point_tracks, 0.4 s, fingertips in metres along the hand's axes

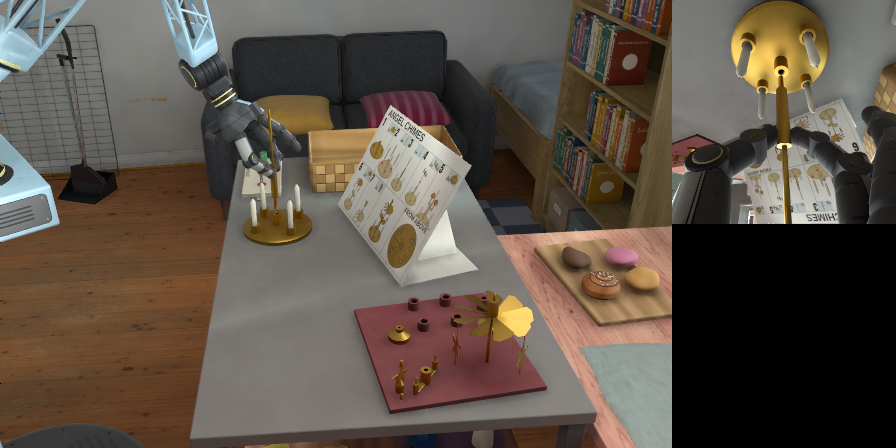R -156 -139 1577, 53 79 30, 32 -52 79, 10, tips 0 -18 175, 30 95 176, 0 15 177, -30 95 176. Camera 798, -2 -88 -48
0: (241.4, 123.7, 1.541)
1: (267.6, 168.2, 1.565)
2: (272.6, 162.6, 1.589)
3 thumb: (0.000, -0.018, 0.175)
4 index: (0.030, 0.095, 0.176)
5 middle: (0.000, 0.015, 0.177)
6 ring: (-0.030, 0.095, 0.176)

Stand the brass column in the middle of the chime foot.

0: (241.7, 126.8, 1.544)
1: (268.8, 170.0, 1.573)
2: (272.2, 166.2, 1.589)
3 thumb: (0.000, 0.002, 0.166)
5 middle: (0.000, -0.013, 0.162)
6 ring: (-0.030, 0.094, 0.176)
